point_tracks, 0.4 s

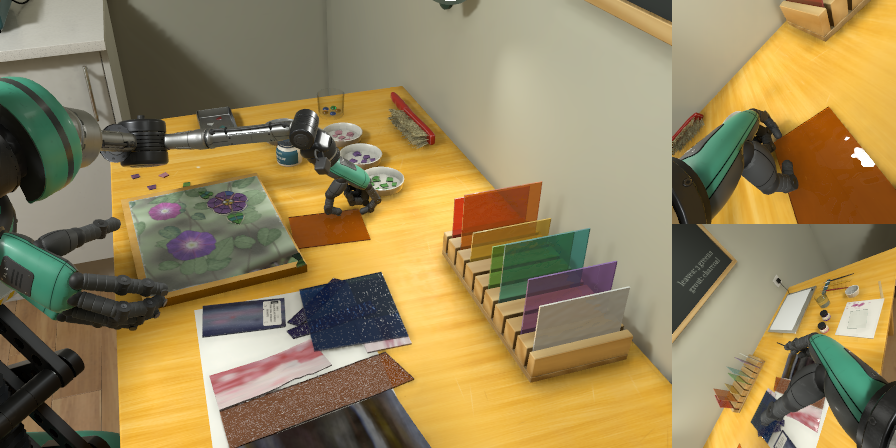R -228 38 782, 73 -12 67, 58 64 -51, 96, tips 15 -12 123, 21 106 124, 4 106 125, -13 107 122, -28 104 102. L 29 -17 1456, -8 83 55, -98 5 -21, 23, tips 16 -21 106, 16 -74 108, 6 -44 74, -10 -40 66, -21 -39 59. Camera 816, -2 -82 -57
0: (21.0, 276.0, 0.701)
1: (109.9, 224.3, 0.811)
2: (154.6, 292.7, 0.752)
3: (0.015, -0.012, 0.123)
4: (0.021, 0.106, 0.124)
5: (0.004, 0.106, 0.125)
6: (-0.013, 0.107, 0.122)
7: (-0.028, 0.104, 0.102)
10: (354.2, 164.4, 1.390)
11: (338.9, 215.2, 1.452)
12: (358.8, 214.3, 1.461)
13: (0.016, -0.021, 0.106)
14: (0.016, -0.074, 0.108)
15: (0.006, -0.044, 0.074)
16: (-0.010, -0.040, 0.066)
17: (-0.021, -0.039, 0.059)

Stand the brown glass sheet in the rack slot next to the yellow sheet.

0: (20.9, 276.0, 0.701)
1: (109.9, 224.3, 0.811)
2: (154.5, 292.8, 0.752)
10: (346.7, 161.9, 1.403)
11: (332.1, 213.1, 1.462)
12: (351.1, 211.3, 1.474)
14: (0.016, -0.073, 0.108)
16: (-0.010, -0.041, 0.066)
